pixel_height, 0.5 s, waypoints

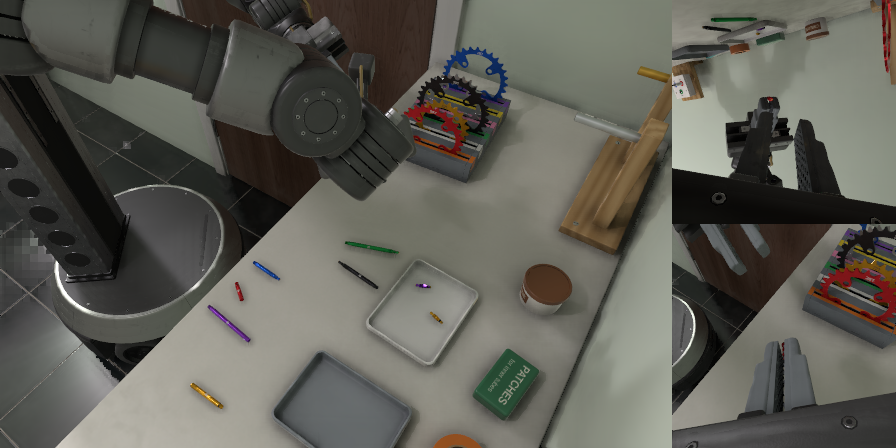R 27 456 506, 6 65 76, 97 -22 11, 4. L -8 459 621, 49 17 -86, 82 -43 38, 20. Camera 594, -2 78 63, 100 3 0

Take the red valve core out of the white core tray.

R347103147524458481496 L339094135500500500500
